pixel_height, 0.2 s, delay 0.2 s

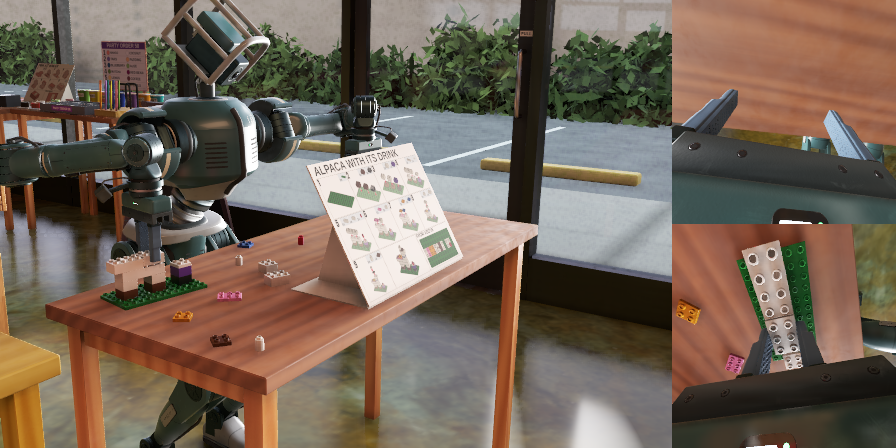R -371 417 1415, 0 100 0, -72 0 69, 30. L 78 386 2041, -1 100 1, -64 0 -77, 110. Base. Camera 503, 0 24 97, 100 -1 0

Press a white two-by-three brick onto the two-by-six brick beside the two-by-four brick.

R149261068500500500470 L362181117 B500500500
